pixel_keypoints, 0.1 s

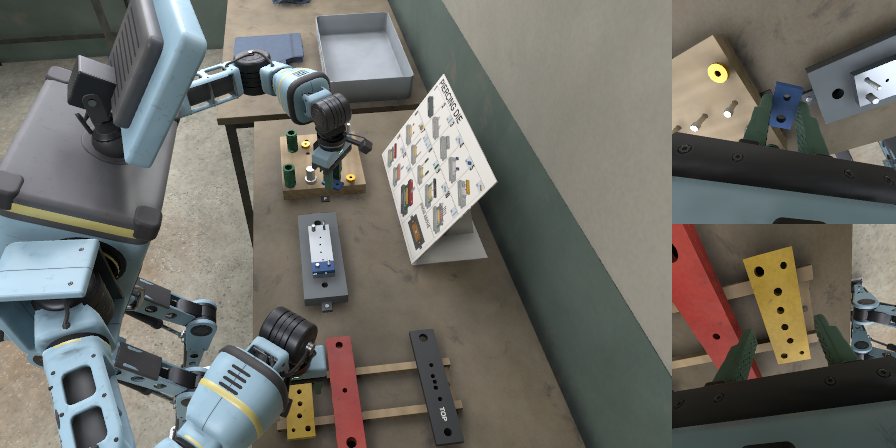R -73 312 892, 1 67 75, -99 9 -7, 66. L -8 -111 1212, 1 66 75, -52 65 -56, 27. Base. Camera 1757, -1 -67 -75

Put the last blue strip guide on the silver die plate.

R456702499483741499438748499 L488397466488457474491448463 B500500500
